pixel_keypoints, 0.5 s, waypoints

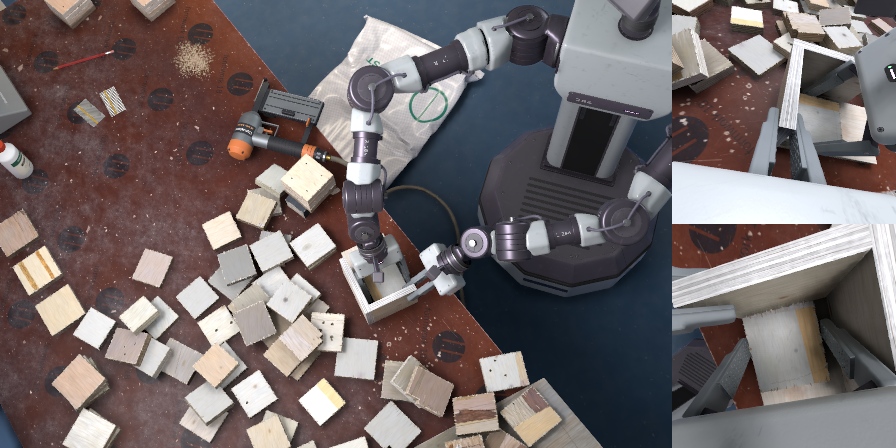R 123 151 1967, 28 69 67, -91 42 -6, 93. L 162 165 1913, -68 56 48, -41 -83 38, 15. Camera 1912, -11 -37 -92

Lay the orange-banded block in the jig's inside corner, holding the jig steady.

R535522485567558486527587486 L607563500566599499570609502
